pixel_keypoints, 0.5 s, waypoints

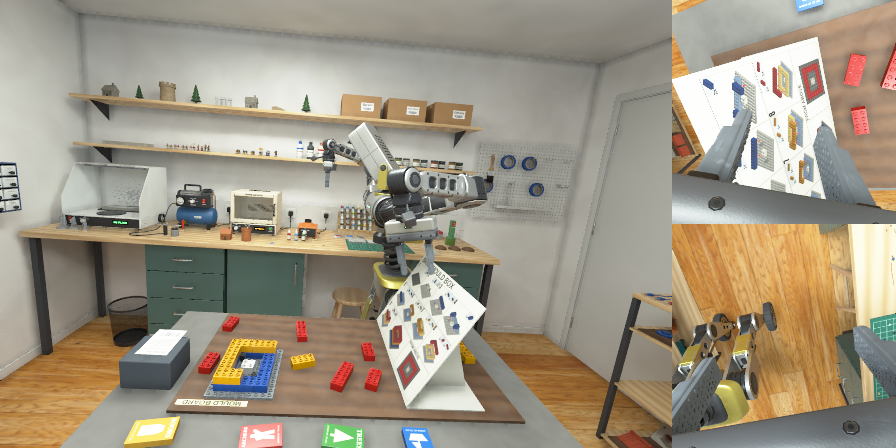R -49 -216 1659, -7 98 18, -3 -19 98, 110. L 192 106 720, 18 98 12, -88 10 46, 52. Base. Camera 1379, 7 -98 -18

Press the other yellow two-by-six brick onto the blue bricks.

R491406500490441500490438500 L572491500565566500595565500 B357498513
